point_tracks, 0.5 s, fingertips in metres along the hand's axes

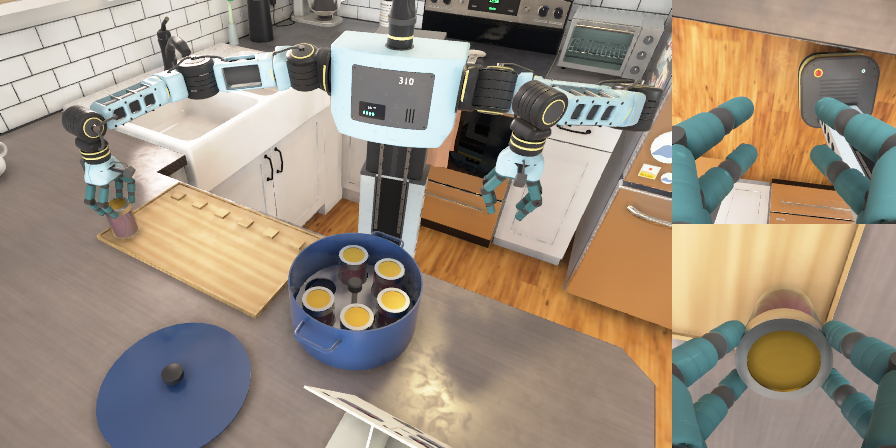R -550 -49 1082, -1 77 64, -30 60 -74, 47, tips 19 -31 131, 19 32 131, -19 32 131, -19 -32 131. L 351 -37 887, -1 77 63, -94 -23 27, 38, tips 18 27 131, 19 -27 131, -19 -27 131, -19 27 131. Base. Camera 754, 1 -77 -64
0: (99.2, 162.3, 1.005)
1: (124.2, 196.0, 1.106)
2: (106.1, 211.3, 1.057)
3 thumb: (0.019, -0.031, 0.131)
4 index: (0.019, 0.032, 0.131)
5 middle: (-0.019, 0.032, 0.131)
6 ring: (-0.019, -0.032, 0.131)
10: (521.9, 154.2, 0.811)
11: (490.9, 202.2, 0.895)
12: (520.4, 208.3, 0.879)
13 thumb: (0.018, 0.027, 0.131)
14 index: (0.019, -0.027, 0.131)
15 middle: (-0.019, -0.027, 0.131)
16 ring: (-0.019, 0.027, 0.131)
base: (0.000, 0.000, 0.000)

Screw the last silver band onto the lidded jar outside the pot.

0: (98.0, 161.6, 1.004)
1: (122.5, 193.9, 1.110)
2: (106.2, 212.3, 1.051)
3 thumb: (0.019, -0.038, 0.131)
4 index: (0.019, 0.038, 0.131)
5 middle: (-0.019, 0.039, 0.131)
6 ring: (-0.019, -0.039, 0.131)
10: (521.4, 154.2, 0.811)
11: (490.5, 202.2, 0.895)
12: (519.9, 208.3, 0.879)
14 index: (0.019, -0.028, 0.131)
